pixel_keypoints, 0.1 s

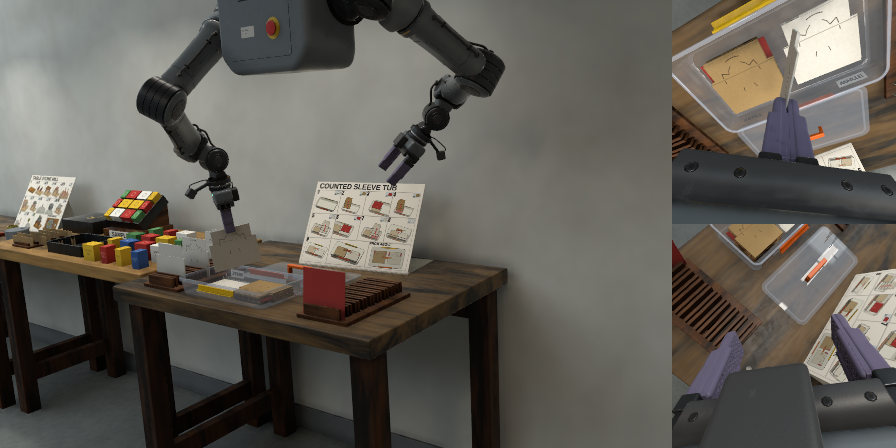R 150 -147 2060, -61 73 29, -17 -48 86, 94. L -310 12 2090, 17 93 31, -29 -26 92, 0. Base. Camera 1398, -6 -98 -19

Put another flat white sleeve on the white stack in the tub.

R578374500 L368444512378499515382500517 B500500500
